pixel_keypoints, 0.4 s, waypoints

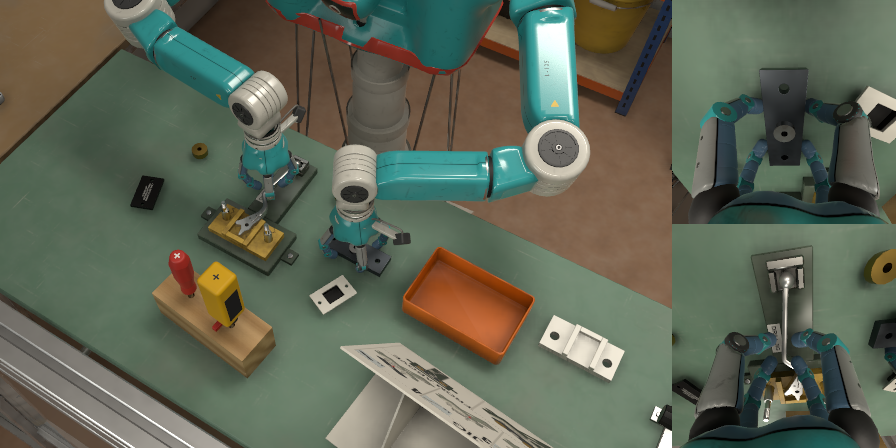R -116 -72 1331, 1 54 84, 11 83 -54, 28, tips 0 -20 123, 20 0 123, 0 21 123, -20 0 123. L 33 43 1302, 2 54 84, 22 82 -53, 58, tips 0 36 123, 36 0 122, 0 -35 123, -37 0 123. Base. Camera 1130, -2 -54 -84

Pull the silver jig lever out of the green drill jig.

R427379507433431503434454510t500508500i492500500m500492500r509500500 L518478500524571497512502504t500508500i508500500m500490500r489500500
